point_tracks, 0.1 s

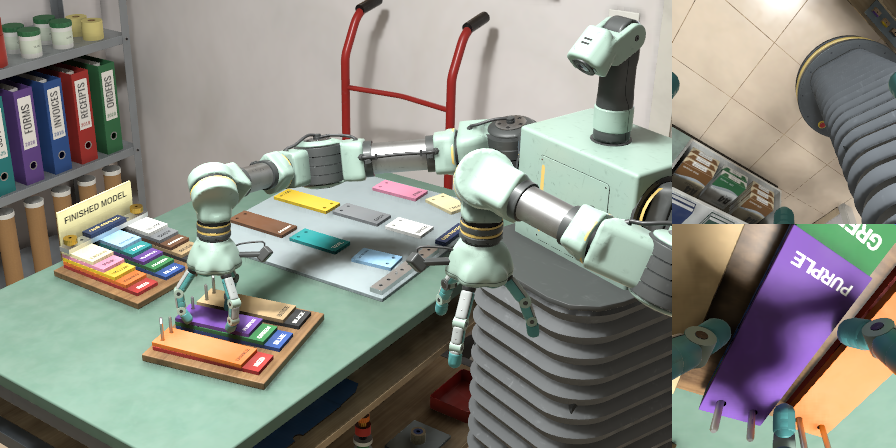R -216 163 1877, -2 94 34, -39 30 -87, 81, tips 0 -48 147, 42 24 147, -42 24 147. L 203 154 1514, 1 90 43, -53 -36 77, 142, tips 0 82 147, 71 -41 147, -71 -41 147. Base. Camera 1840, -1 -90 -43
0: (213.3, 251.5, 1.837)
1: (228.0, 303.5, 1.921)
2: (200.5, 324.7, 1.833)
3: (0.000, -0.048, 0.147)
4: (0.042, 0.024, 0.147)
5: (-0.042, 0.024, 0.147)
10: (479.0, 255.8, 1.462)
11: (441.1, 306.3, 1.576)
12: (512.5, 354.9, 1.451)
13: (0.000, 0.082, 0.147)
14: (0.071, -0.041, 0.147)
15: (-0.071, -0.041, 0.147)
base: (0.000, 0.000, 0.000)

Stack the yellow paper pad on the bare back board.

0: (212.6, 237.4, 1.826)
1: (227.3, 290.3, 1.910)
2: (199.7, 311.0, 1.822)
10: (479.2, 255.7, 1.462)
11: (441.2, 306.2, 1.576)
12: (512.6, 354.9, 1.451)
